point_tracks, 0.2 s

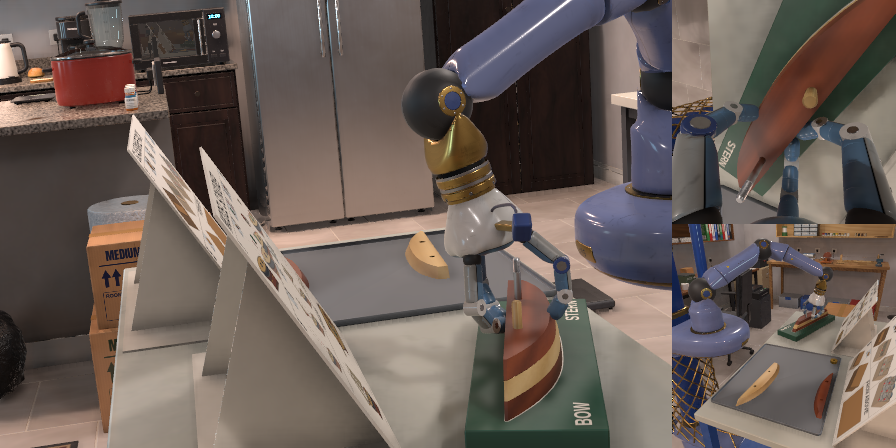R 198 105 1131, 37 92 15, -91 33 24, 37, tips 0 -39 142, 10 17 135, -10 17 135. Base. Camera 441, -9 -97 -22
0: (479.4, 218.3, 1.113)
1: (543.2, 312.1, 1.124)
2: (492.8, 328.1, 1.138)
3: (0.000, -0.039, 0.142)
4: (0.010, 0.017, 0.135)
5: (-0.010, 0.017, 0.135)
base: (0.000, 0.000, 0.000)

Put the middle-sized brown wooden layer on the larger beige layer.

0: (479.9, 220.1, 1.113)
1: (537.3, 315.8, 1.126)
2: (500.1, 327.7, 1.137)
3: (0.000, -0.029, 0.140)
4: (0.017, 0.016, 0.140)
5: (-0.018, 0.016, 0.140)
